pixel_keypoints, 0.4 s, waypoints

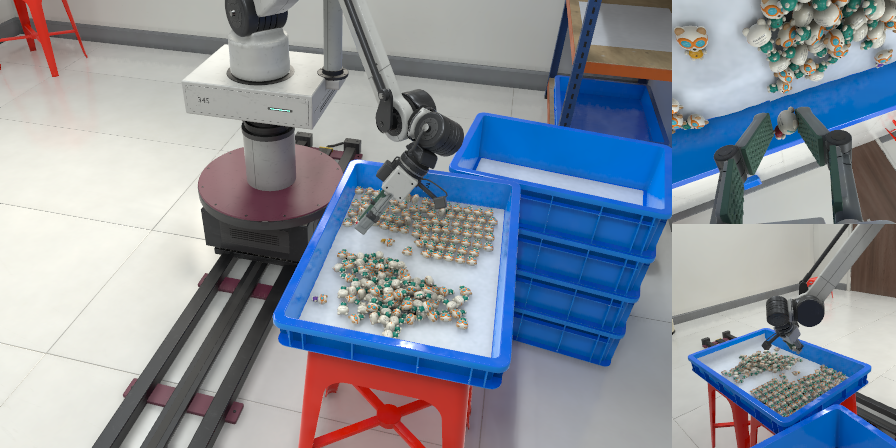R 57 1 1315, -59 71 38, -15 36 -92, 23. Base. Camera 1324, 1 -81 -59

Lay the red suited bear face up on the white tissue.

R556466550515510540513519548 B500500500
